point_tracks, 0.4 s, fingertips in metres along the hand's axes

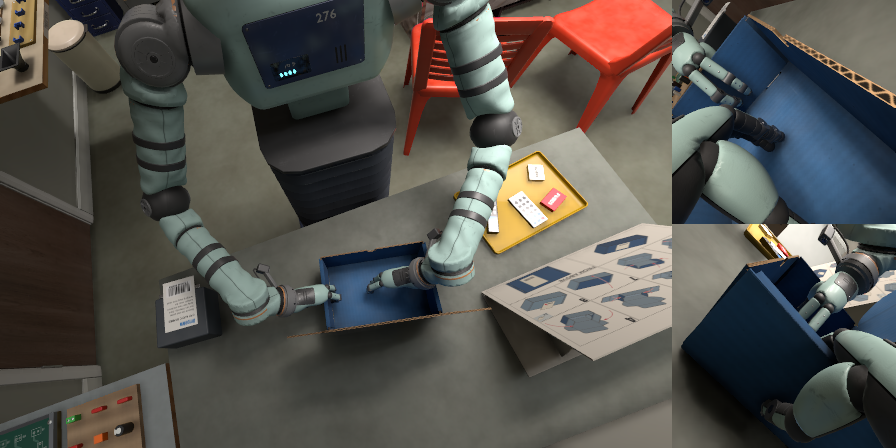R -21 173 775, 32 33 89, 94 -23 -25, 3, tips 14 33 102, 22 49 104, 3 50 104. L 132 142 783, 8 38 92, 99 -16 -2, 81, tips 13 10 103, 18 -88 105, 3 -90 105. Base. Camera 803, -11 -36 -93
0: (305.9, 288.9, 0.668)
1: (321.5, 297.3, 0.777)
2: (330.7, 295.5, 0.772)
3 thumb: (0.014, 0.033, 0.102)
4 index: (0.022, 0.049, 0.104)
5 middle: (0.003, 0.050, 0.104)
10: (394.7, 270.4, 0.672)
11: (411.3, 279.2, 0.781)
12: (369.5, 286.0, 0.784)
13 thumb: (0.013, 0.010, 0.103)
14 index: (0.018, -0.088, 0.105)
15 middle: (0.003, -0.090, 0.105)
base: (0.000, 0.000, 0.000)

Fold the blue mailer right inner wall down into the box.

0: (311.4, 289.7, 0.681)
1: (323.1, 298.0, 0.792)
2: (331.1, 296.6, 0.788)
3 thumb: (0.016, 0.057, 0.090)
4 index: (0.017, 0.034, 0.098)
5 middle: (0.004, 0.043, 0.101)
10: (393.3, 272.0, 0.684)
11: (410.9, 279.7, 0.794)
12: (369.7, 286.6, 0.798)
13 thumb: (0.014, 0.005, 0.103)
14 index: (0.018, -0.089, 0.104)
15 middle: (0.002, -0.090, 0.107)
